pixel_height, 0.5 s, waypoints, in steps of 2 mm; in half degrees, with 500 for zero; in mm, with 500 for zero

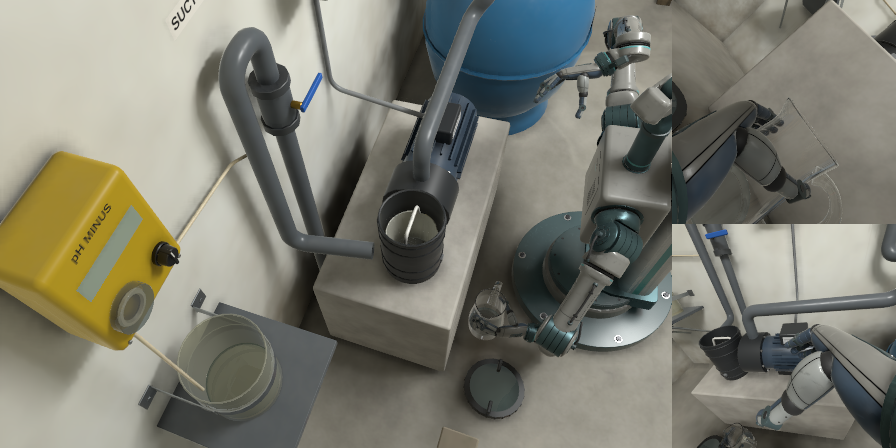R 452 1193 1048, -41 68 -60, -85 -6 52, 93, tips 15 -10 122, 21 103 119, 4 105 123, -13 105 119, -28 101 98. L 296 1813 729, -54 -7 84, 84 2 54, 93, tips 15 7 123, 21 -102 119, 3 -100 123, -14 -105 119, -29 -103 97. Camera 1975, -10 85 52, 99 12 0

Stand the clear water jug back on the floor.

R557105391 L488308082502500503501t500504498i500496498m500497500r500497499l500498498
